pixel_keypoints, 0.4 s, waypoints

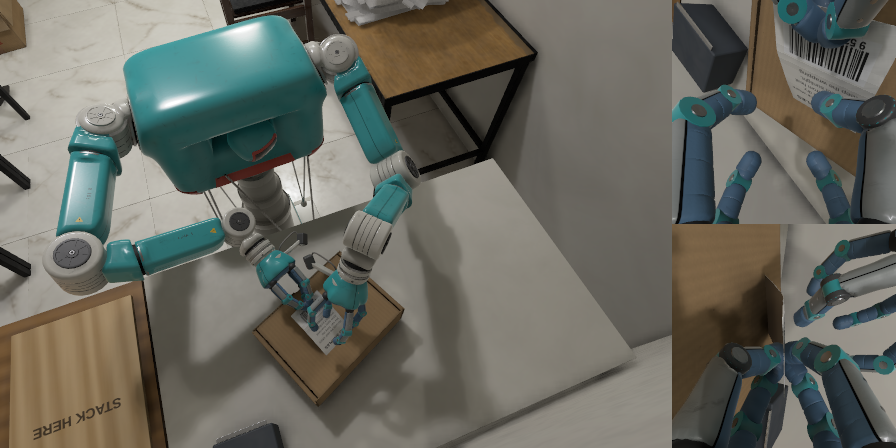R -62 165 834, 67 74 -5, -36 27 -89, 0, tips 0 -6 122, 6 0 122, 0 6 122, -5 0 123. L -7 199 791, -29 85 45, -30 -53 80, 56, tips 0 35 123, 34 0 123, 0 -35 123, -35 0 123. Base. Camera 944, -3 -48 -88

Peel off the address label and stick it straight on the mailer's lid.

R434557522t500521484i473500479m500473478r529500476 L506594508482643510493687504i500500499m500500500r500500500 B500500500
